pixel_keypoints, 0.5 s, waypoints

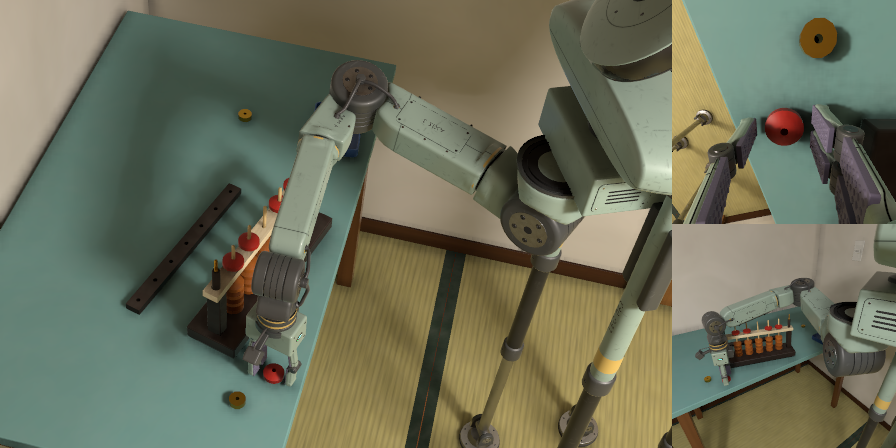R -103 241 1818, -7 66 75, -88 -40 27, 51. Base. Camera 2300, 7 -65 -75

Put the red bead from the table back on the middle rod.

R440652502451724503425704500
